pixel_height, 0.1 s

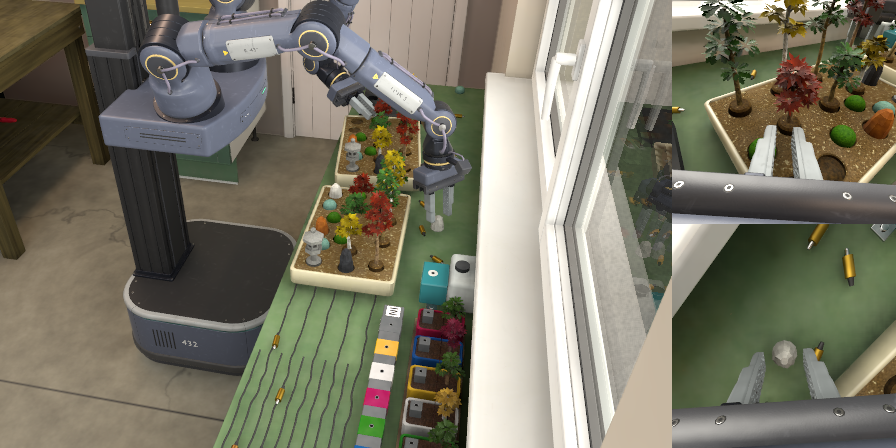R 240 873 1208, 9 99 -14, -83 -1 -56, 39. L 100 840 1634, 65 41 -63, -70 0 -72, 16. Base. Camera 917, 0 60 80, 100 -1 0

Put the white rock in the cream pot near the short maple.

R438218030500500499497 L371104082504489504527 B500500500
